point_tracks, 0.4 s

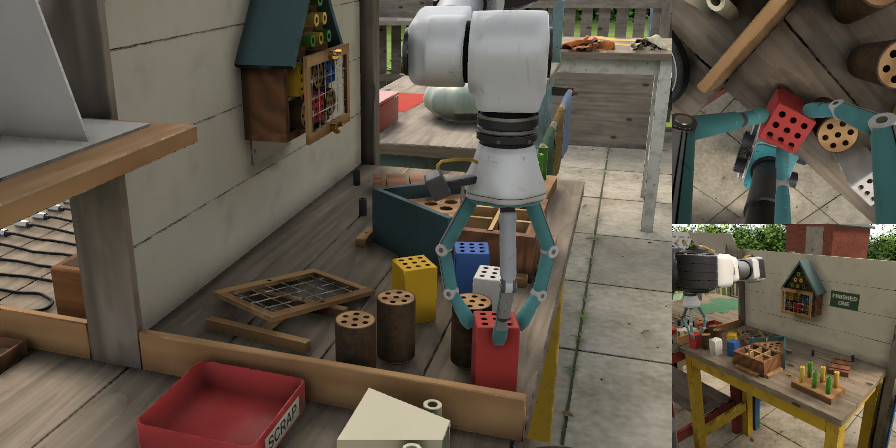R 174 109 829, 2 94 34, 8 -34 94, 43, tips 0 -24 198, 27 14 199, -26 13 199. Base. Camera 1310, -2 -94 -34
0: (501.3, 219.3, 0.789)
1: (499.0, 337.6, 0.800)
2: (492.4, 310.9, 0.858)
3: (0.000, -0.024, 0.198)
4: (0.027, 0.014, 0.199)
5: (-0.026, 0.013, 0.199)
base: (0.000, 0.000, 0.000)

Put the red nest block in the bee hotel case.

0: (507.0, 132.3, 0.759)
1: (503.6, 253.6, 0.777)
2: (498.1, 236.9, 0.822)
3: (0.000, -0.013, 0.195)
4: (0.004, 0.004, 0.192)
5: (-0.003, 0.004, 0.192)
